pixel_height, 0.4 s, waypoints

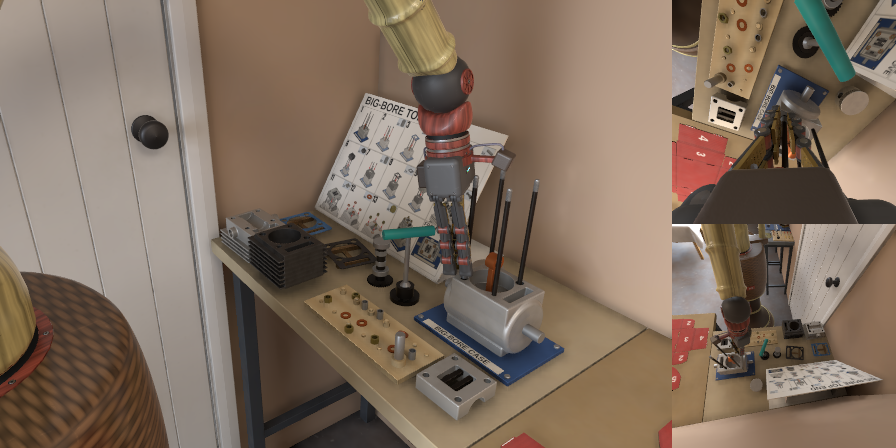R 195 435 759, 17 98 -8, 44 0 90, 10. Base. Camera 562, 0 44 90, 100 0 0

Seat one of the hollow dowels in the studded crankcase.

R457261127500500500490
